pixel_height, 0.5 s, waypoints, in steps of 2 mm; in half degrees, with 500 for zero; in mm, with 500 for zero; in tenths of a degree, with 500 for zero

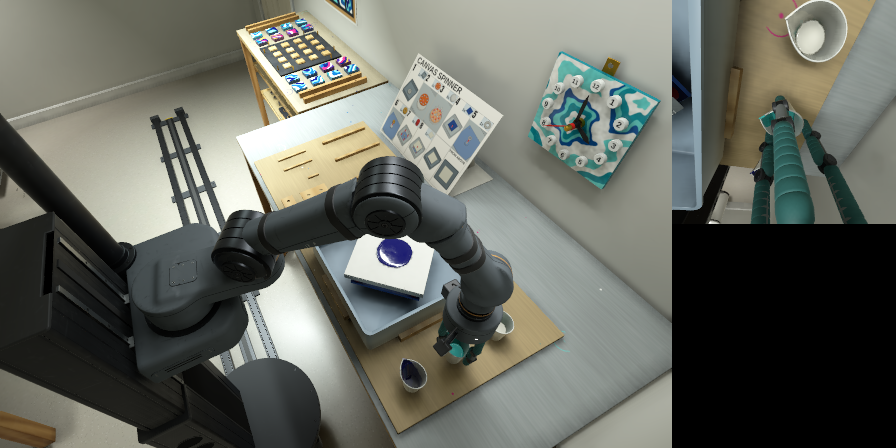R 196 846 320, 0 100 0, 100 0 -7, 51. Base. Camera 1737, -7 77 63, 100 9 0

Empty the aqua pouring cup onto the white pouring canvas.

R458325484494498496498 B500500500
